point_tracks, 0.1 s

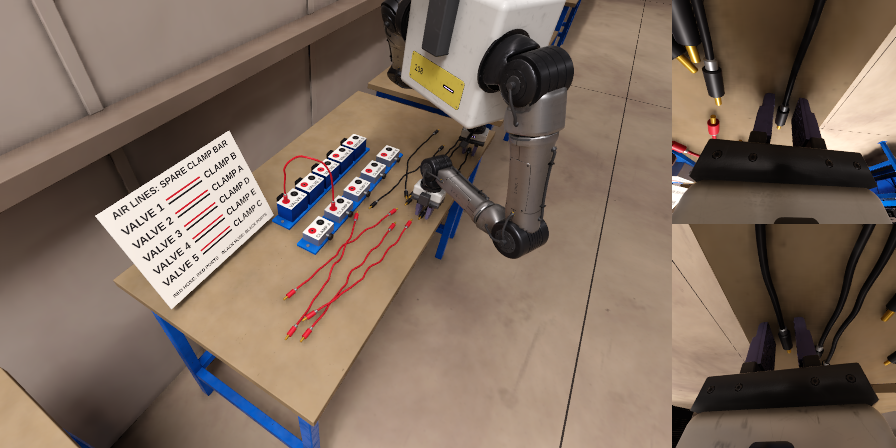R 541 -300 1521, 3 63 77, -90 -32 30, 26. L 296 -41 1264, -7 76 65, 83 40 -38, 25. Base. Camera 885, 1 -70 -71
0: (476.0, 124.3, 1.429)
1: (474.1, 150.6, 1.514)
2: (462.6, 147.6, 1.528)
10: (431.2, 181.3, 1.186)
11: (429.0, 213.4, 1.256)
12: (416.8, 208.3, 1.273)
base: (0.000, 0.000, 0.000)

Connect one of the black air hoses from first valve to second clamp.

0: (475.7, 125.0, 1.430)
1: (470.7, 150.3, 1.520)
2: (465.6, 149.0, 1.526)
10: (431.1, 181.7, 1.188)
11: (425.5, 212.4, 1.262)
12: (420.1, 210.1, 1.269)
